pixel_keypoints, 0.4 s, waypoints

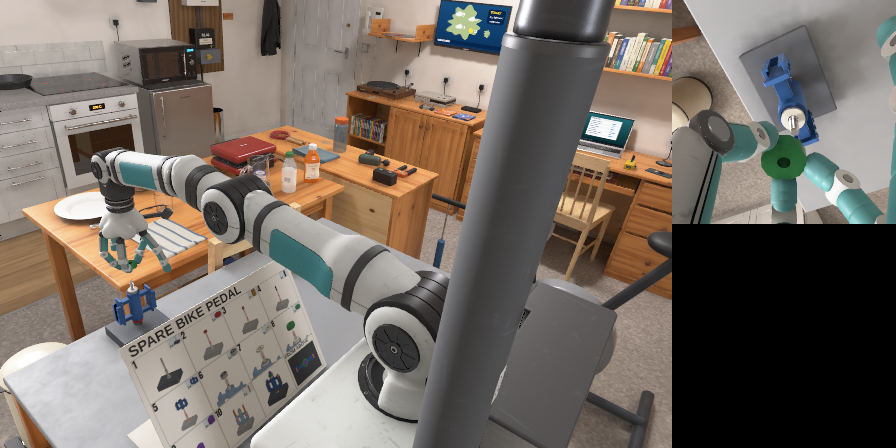R -501 94 1121, -7 88 47, -45 40 -80, 25, tips 0 -20 147, 89 -29 145, 13 17 146, -12 17 146, -89 -29 145. Base. Camera 1721, 7 -88 -47

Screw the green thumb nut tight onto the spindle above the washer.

R291490504302550498293558508t500509496i500500500m496495497r504493496l500500500 B501511499
